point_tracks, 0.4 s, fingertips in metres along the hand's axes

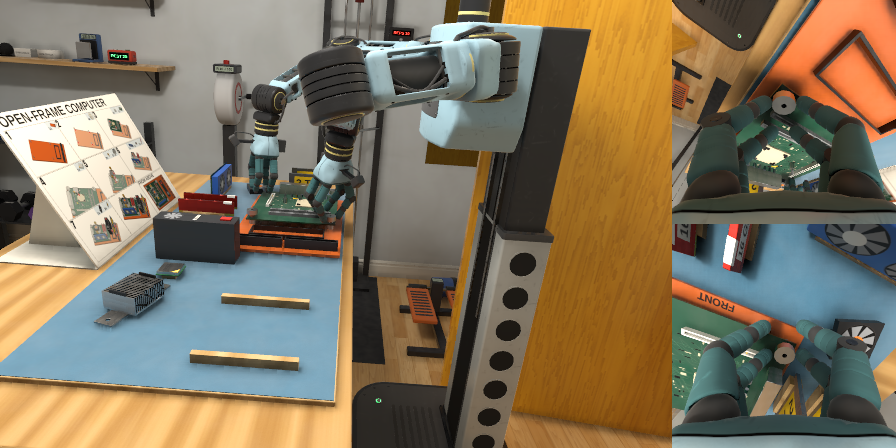R -196 -102 1213, -14 94 32, -36 -35 86, 25, tips 19 -21 131, 19 21 131, -19 22 131, -19 -22 131. L -21 -29 1044, -18 85 49, -81 16 -57, 25, tips 19 20 131, 19 -20 131, -19 -14 129, -19 14 129. Base. Camera 396, 6 -93 -35
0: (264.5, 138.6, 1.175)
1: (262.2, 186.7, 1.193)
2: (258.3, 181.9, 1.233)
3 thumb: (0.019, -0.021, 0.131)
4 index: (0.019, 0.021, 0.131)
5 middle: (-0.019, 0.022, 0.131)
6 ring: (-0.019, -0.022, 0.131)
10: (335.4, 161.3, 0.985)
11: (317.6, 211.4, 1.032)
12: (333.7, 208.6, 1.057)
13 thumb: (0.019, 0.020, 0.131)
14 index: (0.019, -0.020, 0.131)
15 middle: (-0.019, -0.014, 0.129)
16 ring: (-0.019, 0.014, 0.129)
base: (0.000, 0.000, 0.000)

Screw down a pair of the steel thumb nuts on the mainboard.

0: (264.4, 138.8, 1.173)
1: (263.4, 186.3, 1.197)
2: (257.7, 183.1, 1.222)
3 thumb: (0.019, -0.015, 0.130)
4 index: (0.019, 0.014, 0.130)
5 middle: (-0.019, 0.016, 0.130)
6 ring: (-0.019, -0.015, 0.131)
10: (336.6, 161.2, 0.987)
11: (320.7, 211.3, 1.033)
12: (328.3, 208.9, 1.052)
13 thumb: (0.019, 0.015, 0.129)
14 index: (0.019, -0.012, 0.128)
15 middle: (-0.019, -0.011, 0.128)
16 ring: (-0.019, 0.010, 0.128)
